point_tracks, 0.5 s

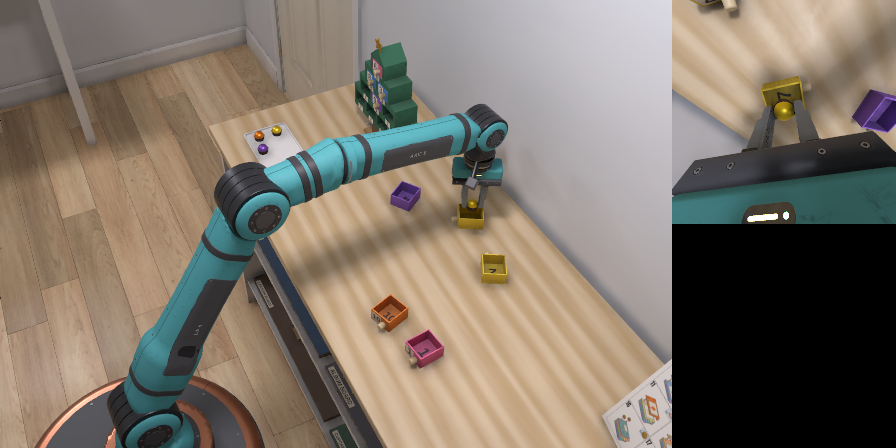R 327 -54 1796, 3 70 72, -100 -4 8, 29. Base. Camera 1322, -3 -70 -71
0: (477.1, 162.7, 1.710)
1: (482.0, 200.9, 1.794)
2: (461.5, 200.2, 1.798)
base: (0.000, 0.000, 0.000)

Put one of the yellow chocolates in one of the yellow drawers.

0: (476.5, 161.9, 1.713)
1: (480.9, 200.1, 1.797)
2: (461.5, 199.4, 1.801)
